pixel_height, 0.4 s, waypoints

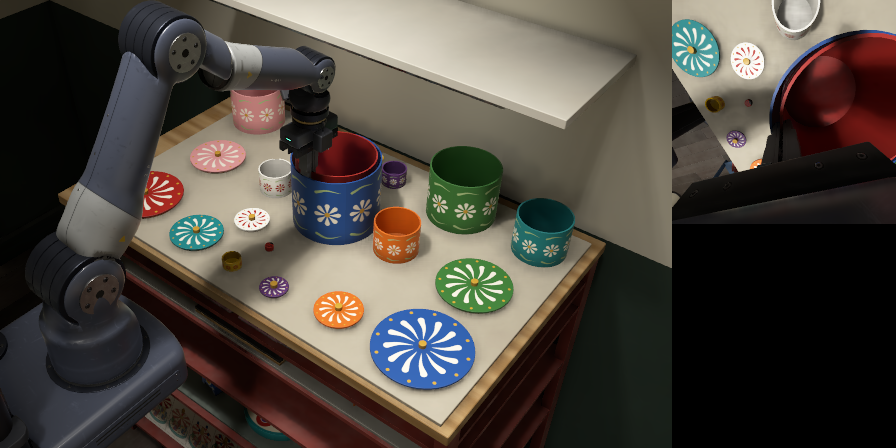R -53 882 1217, -4 100 -1, 66 4 75, 2. Base. Camera 1038, 0 64 77, 100 0 0

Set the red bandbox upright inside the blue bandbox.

R308180141500500500515 B501500500
